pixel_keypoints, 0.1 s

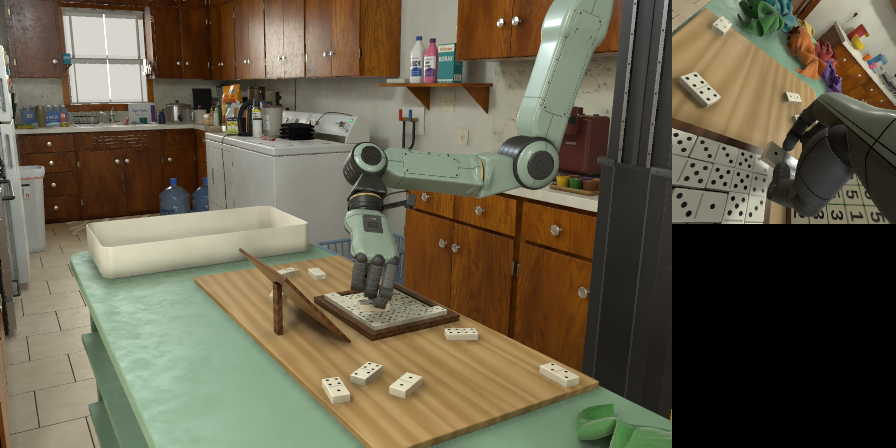R 64 142 1075, -13 97 20, 17 22 -96, 10, tips 22 35 129, 24 75 131, 8 54 76, -13 51 67. Camera 446, 0 -98 -22

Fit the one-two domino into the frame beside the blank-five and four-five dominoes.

R545517512534611509535617519t500504498i501494497m500499501r500500500
